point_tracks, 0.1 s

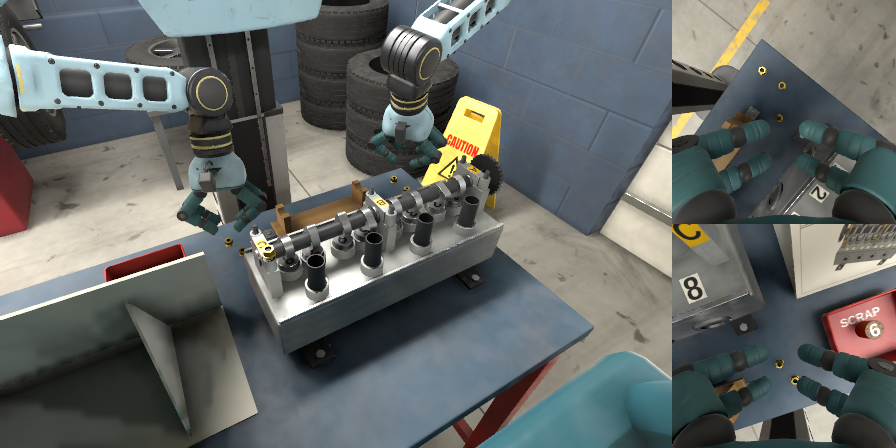R -179 13 619, 5 91 42, -99 10 -11, 24, tips 19 -20 109, 19 20 109, -19 20 109, -19 -20 109. L 136 -124 720, 12 55 83, 91 27 -32, 25, tips 19 21 109, 19 -20 109, -19 -20 109, -19 20 109. Base. Camera 509, 0 -75 -66
0: (214.5, 160.5, 0.569)
1: (241.1, 229.3, 0.622)
2: (214.5, 232.1, 0.617)
3: (0.019, -0.020, 0.109)
4: (0.019, 0.020, 0.109)
5: (-0.019, 0.020, 0.109)
6: (-0.019, -0.020, 0.109)
10: (407.3, 110.1, 0.621)
11: (416.3, 161.9, 0.713)
12: (394.0, 156.9, 0.728)
13: (0.019, 0.021, 0.109)
14: (0.019, -0.020, 0.109)
15: (-0.019, -0.020, 0.109)
16: (-0.019, 0.020, 0.109)
base: (0.000, 0.000, 0.000)

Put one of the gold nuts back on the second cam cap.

0: (216.1, 178.5, 0.629)
1: (234.1, 242.2, 0.678)
2: (211.3, 240.0, 0.682)
10: (414.4, 128.1, 0.695)
11: (412.7, 169.0, 0.799)
12: (392.4, 170.5, 0.795)
